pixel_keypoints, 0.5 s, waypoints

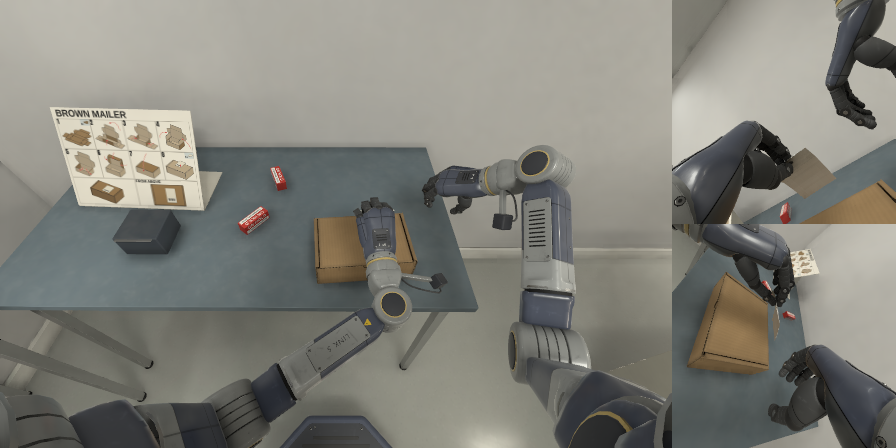R 258 -44 696, 6 38 92, -90 -38 22, 42, tips 15 18 125, 21 75 125, 4 75 126, -12 76 122, -27 78 109. L 92 -26 663, -7 -35 94, 4 94 35, 0, tips 15 -43 124, 21 -54 125, 5 -53 125, -12 -51 120, -28 -51 110. Base. Head 0 50. Camera 690, 0 -64 -77

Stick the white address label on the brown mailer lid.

R620433498618480498590464500t500500500i500500500m500500500r500500500l500500500 L550510500538488501538475501t501488496i499510496m500508496r500500500 B500500500
